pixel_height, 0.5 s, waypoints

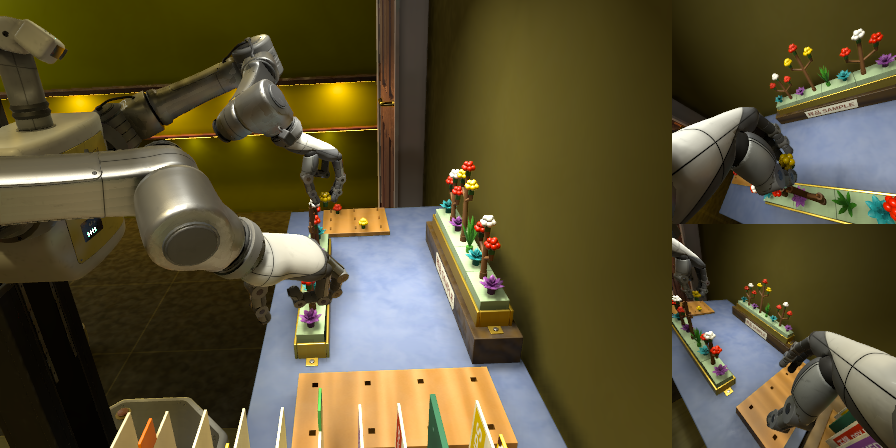R -73 356 531, -7 94 33, 91 -8 40, 69, tips 12 9 134, 26 93 136, 7 93 135, -11 43 71. L -42 369 939, 1 100 1, -86 1 -51, 21, tips 15 -31 134, 25 -68 135, 6 -68 135, -11 -45 64. Base. Camera 586, -2 42 91, 100 5 0

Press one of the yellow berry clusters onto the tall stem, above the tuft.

R293300230500500500501t500500500i500500500m500500500r500501499 L308208203500502501485t499496499i500502499m500503499r500501501 B500500500
